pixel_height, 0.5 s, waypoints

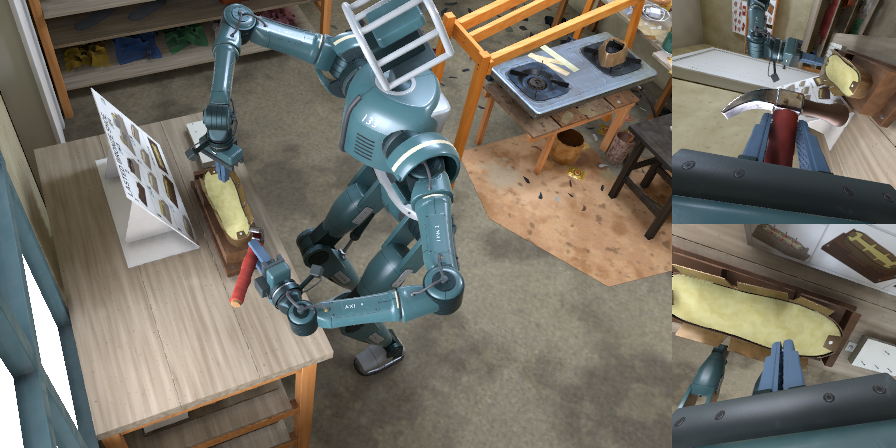R -212 1329 1256, 0 100 1, -80 -1 59, 2. L -102 1228 935, -55 1 84, 1 100 0, 30. Base. Camera 1476, 5 77 64, 100 -7 0

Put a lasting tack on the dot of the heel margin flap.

R236210144499500500498 L254249249500500500470 B500500500
